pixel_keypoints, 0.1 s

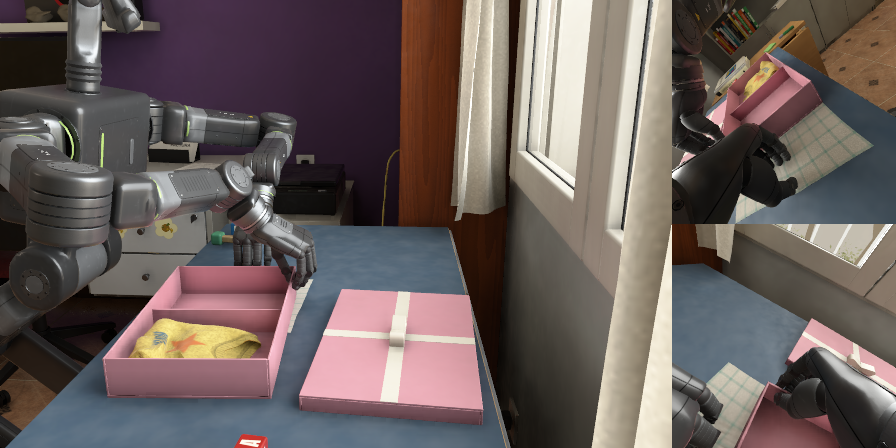R -78 96 1133, 2 86 51, 100 -1 -2, 0, tips 15 40 125, 21 53 125, 4 53 125, -13 52 122, -28 52 109. L -179 101 1241, 1 96 26, 10 -26 96, 24, tips 15 -27 124, 21 -66 125, 4 -66 125, -13 -67 122, -28 -69 110. Base. Camera 469, -1 -96 -28

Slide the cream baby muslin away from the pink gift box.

R454491497452574499463574499t502518493i499490496m501496498r501496499l501498499 L409487500414568498409577503t500500500i500500500m500500500r500501500l500500500 B500500500
